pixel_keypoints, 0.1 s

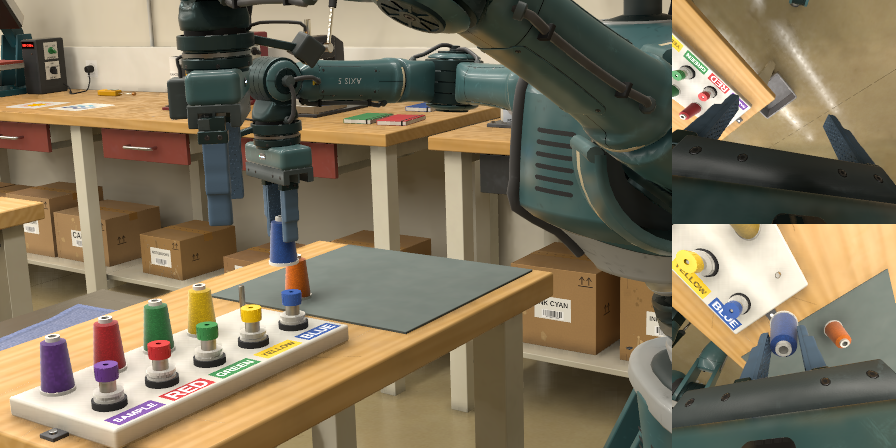R -74 9 1546, 5 97 22, -52 -16 84, 34. L -101 -24 1033, 5 97 22, 0 22 -98, 110. Base. Camera 479, -5 -97 -22

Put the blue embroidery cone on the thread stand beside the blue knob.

R411387487426520492405512484 L382266500384481500397440500
